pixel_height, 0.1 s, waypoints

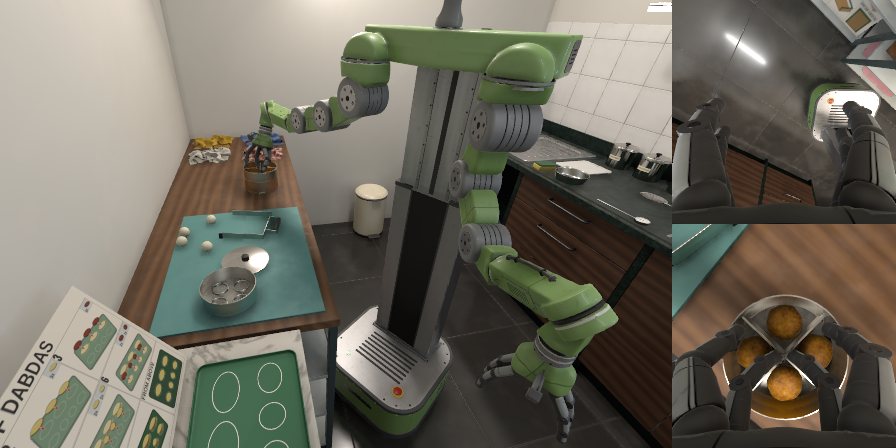R -340 593 1392, -23 91 -34, -83 0 56, 86, tips 18 -51 147, 18 50 147, -18 11 148, -18 -11 148. L 384 624 348, 0 100 0, -73 0 68, 126, tips 18 74 147, 18 -74 147, -18 -74 147, -18 74 147. Base. Camera 708, 2 54 84, 100 -3 0

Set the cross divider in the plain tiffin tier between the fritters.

R257166112500500500499t500501500i500501500m500487495r500513495 L521400084500500500500 B501500500
